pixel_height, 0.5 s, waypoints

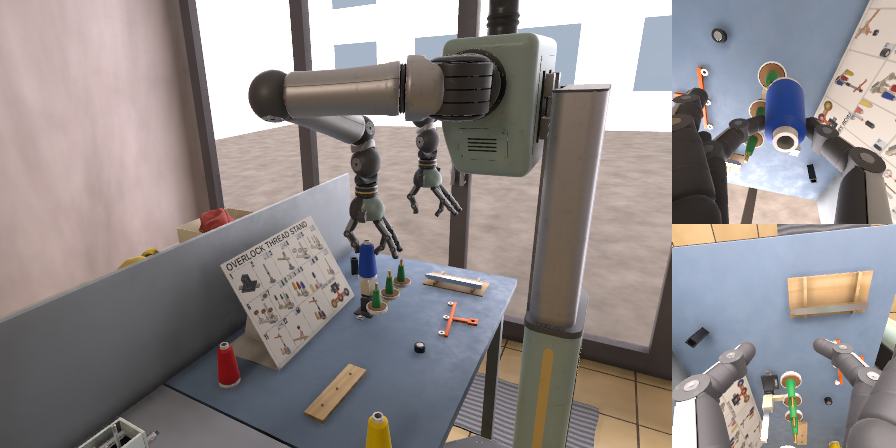R 283 454 1401, 0 100 0, 85 0 -53, 56, tips 0 -38 145, 23 102 129, 0 36 146, -23 103 129. L 63 449 1082, -1 100 0, -96 -1 28, 33, tips 0 27 144, 23 -78 145, 0 -23 146, -23 -82 144. Base. Camera 701, -2 33 94, 100 5 0

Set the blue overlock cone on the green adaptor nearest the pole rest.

R426210247500500500501t500500500i500500500m500501500r500500500 L398223273501500500486t500483495i500500500m500525490r500500500 B500500500
